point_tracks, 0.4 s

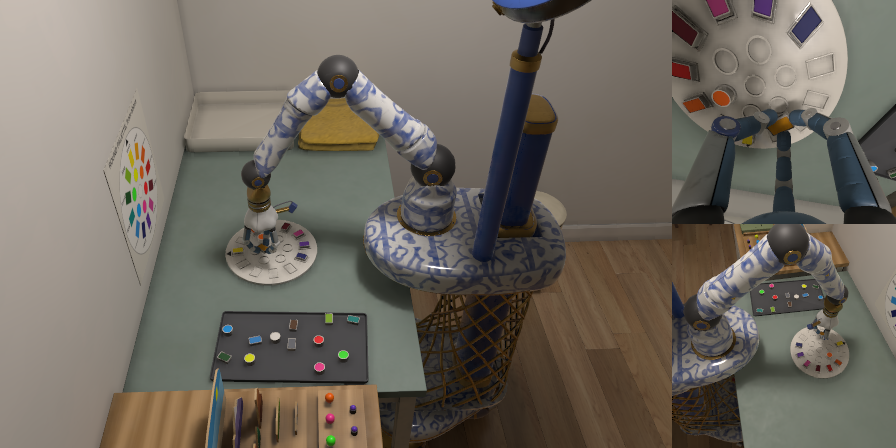R -199 63 1703, 1 75 67, -14 66 -74, 19, tips 0 -17 146, 13 8 146, -17 9 146. Base. Camera 1262, 0 -74 -67
0: (259.7, 213.1, 1.623)
1: (265.0, 241.0, 1.717)
2: (261.8, 250.6, 1.689)
3: (0.000, -0.017, 0.146)
4: (0.013, 0.008, 0.146)
5: (-0.017, 0.009, 0.146)
base: (0.000, 0.000, 0.000)

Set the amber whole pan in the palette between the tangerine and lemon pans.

0: (240.6, 200.0, 1.681)
1: (245.1, 229.3, 1.770)
2: (244.7, 234.9, 1.753)
3: (0.000, -0.012, 0.144)
4: (0.008, 0.005, 0.144)
5: (-0.010, 0.004, 0.143)
